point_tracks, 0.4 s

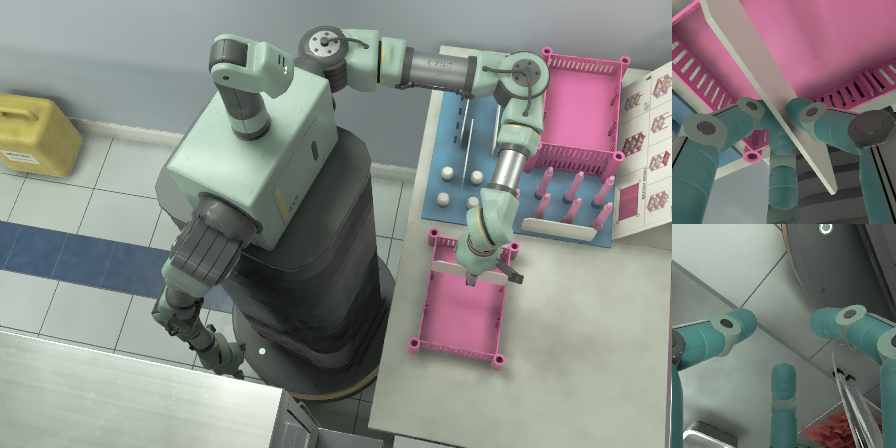R -286 393 1986, 9 32 94, 100 -2 -9, 40, tips 0 -28 147, 24 14 147, -24 14 147. L 285 93 1484, 3 38 93, -22 91 -36, 1, tips 0 10 146, 6 -4 146, -6 -4 146. Base. Camera 2428, -8 -39 -92
0: (223.6, 356.5, 1.873)
1: (223.3, 362.5, 1.989)
2: (244.2, 362.4, 1.983)
3: (0.000, -0.028, 0.147)
4: (0.024, 0.014, 0.147)
5: (-0.024, 0.014, 0.147)
10: (479.1, 247.3, 1.373)
11: (469.5, 271.4, 1.481)
12: (471.0, 262.4, 1.488)
13: (0.000, 0.010, 0.146)
14: (0.006, -0.004, 0.146)
15: (-0.006, -0.004, 0.146)
base: (0.000, 0.000, 0.000)

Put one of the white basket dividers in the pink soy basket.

0: (223.5, 356.6, 1.873)
1: (223.2, 362.6, 1.989)
2: (244.1, 362.5, 1.983)
10: (475.1, 282.8, 1.356)
11: (464.7, 304.6, 1.464)
12: (466.1, 295.5, 1.471)
13: (0.000, 0.000, 0.142)
14: (-0.005, 0.003, 0.139)
15: (0.005, 0.003, 0.139)
